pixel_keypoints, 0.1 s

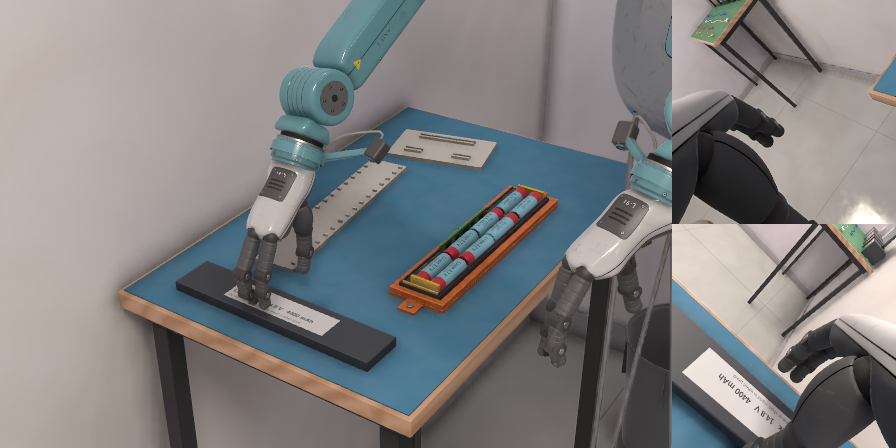R -64 67 1243, 3 87 49, -56 42 -71, 70, tips 15 4 125, 21 89 125, 4 89 125. L 248 97 1009, 3 86 51, 80 -32 50, 96, tips 15 12 123, 21 -106 124, 4 -106 125. Base. Camera 736, -3 -86 -51

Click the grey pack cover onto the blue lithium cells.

R437452499464561497419610501t500500500i500500500m500500500 L766488500
